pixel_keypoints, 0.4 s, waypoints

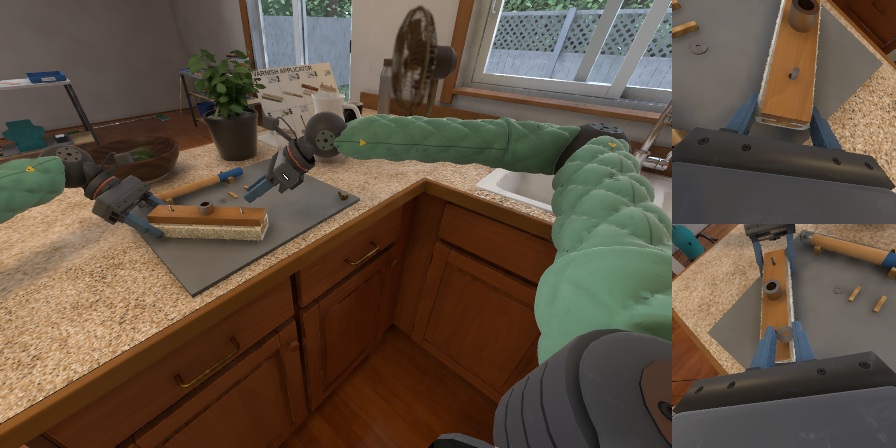R -185 -69 627, -80 51 31, -5 -57 82, 23. L -395 -2 657, 75 56 35, -5 57 -82, 65. Base. Camera 405, 0 -82 -57

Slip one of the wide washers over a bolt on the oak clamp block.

R457413475414467479417455472 L277451499320512506338485494 B500500500
